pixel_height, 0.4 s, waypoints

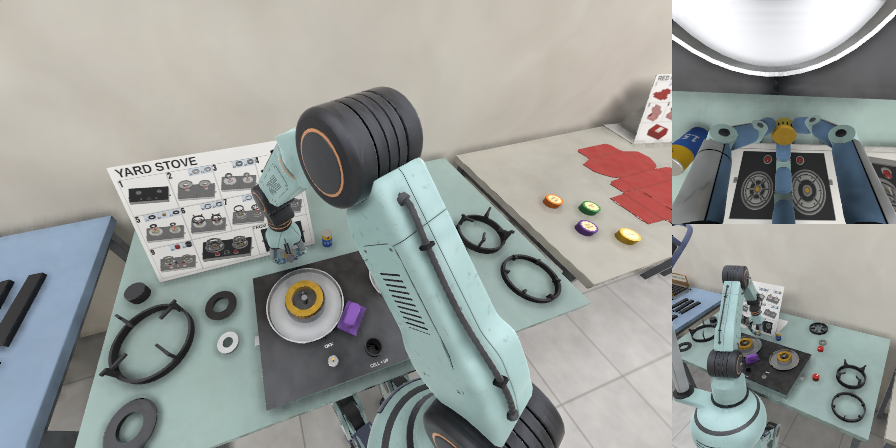R -144 639 420, 0 100 0, -98 0 18, 22, tips 0 -19 146, 17 10 146, -17 9 146. Base. Head -28 49. Camera 684, 0 76 65, 100 0 0

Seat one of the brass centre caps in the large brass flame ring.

R291261106500500500485t500512495i485492492m515492492 B500500500
